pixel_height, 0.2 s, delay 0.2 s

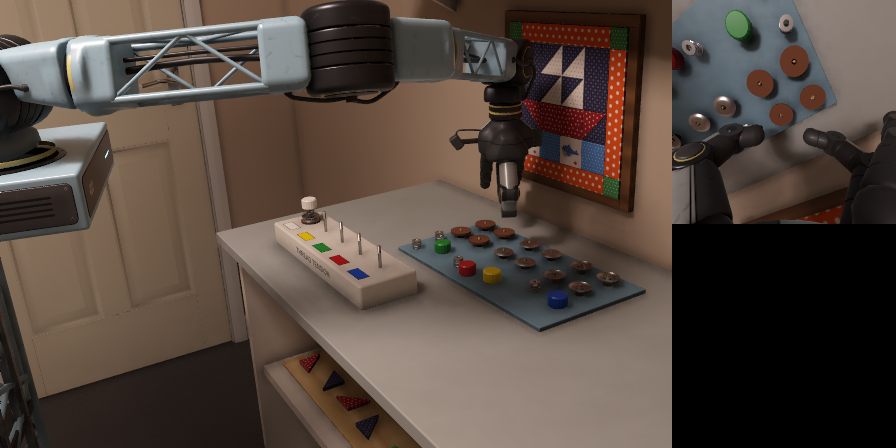R 288 472 1293, 0 100 0, 13 0 99, 47, tips 0 -36 158, 30 125 157, 0 34 160, -30 125 157. Base. Camera 541, -3 35 94, 100 8 0

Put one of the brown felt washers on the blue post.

R503218048500500500500t500500500i500500500m500500500r500500500 B500500500
